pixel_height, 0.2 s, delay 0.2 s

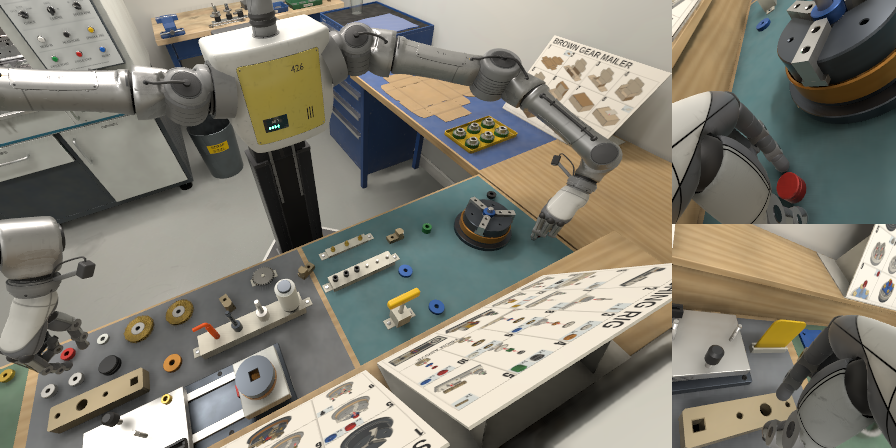R -530 563 195, 1 100 0, -28 0 -96, 10, tips 16 33 135, 17 71 136, 7 47 81, -11 43 71. L 549 716 570, 0 100 0, 73 0 68, 22, tips 14 -24 134, 16 -77 135, 7 -48 80, -11 -43 71. Camera 732, -5 75 66, 100 6 0

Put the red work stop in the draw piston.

R073353170500500500501t500500500i500500500m500500500r500500500 L538230015500500500489t502492500i500507500m500500500r500500500
